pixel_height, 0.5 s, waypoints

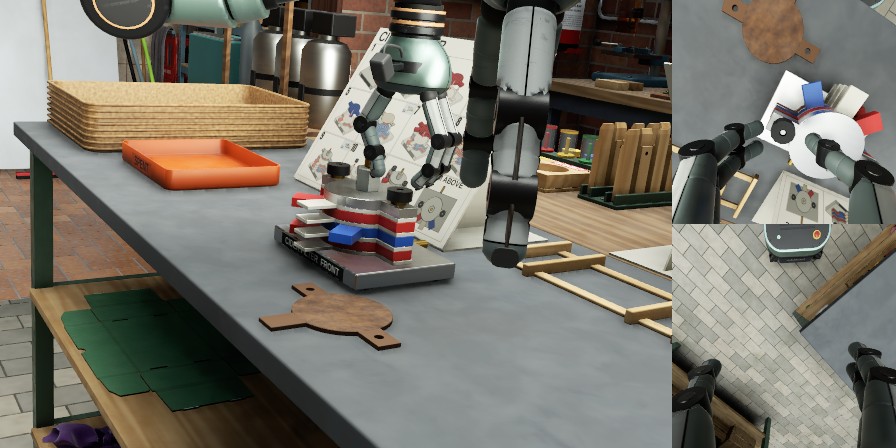R 88 87 400, 0 100 0, 15 0 99, 126, tips 0 -75 146, 12 74 147, -12 74 147. L 90 185 927, 0 100 0, -82 0 57, 42, tips 0 30 145, 12 -29 146, -12 -29 146. Base. Camera 317, 2 27 96, 100 -9 0

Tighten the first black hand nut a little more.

R499190230500500500500i500500500m500500500 L398186111500500500475t500486500i500513500m500514500 B500500500
